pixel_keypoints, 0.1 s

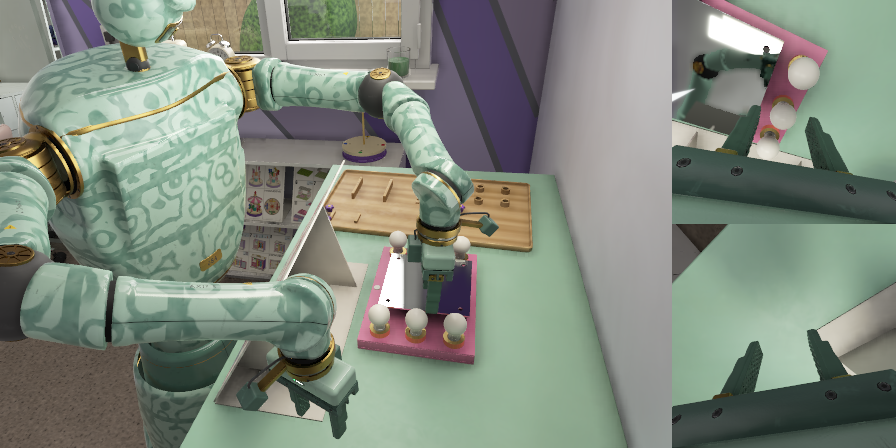R -22 267 685, 10 80 59, -81 -28 52, 53. L 164 122 859, 1 85 53, -8 53 -84, 53. Base. Camera 700, -7 -84 -54

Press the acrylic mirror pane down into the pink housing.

R497667560527767556486734552 L595515508599621506577585502 B500500500
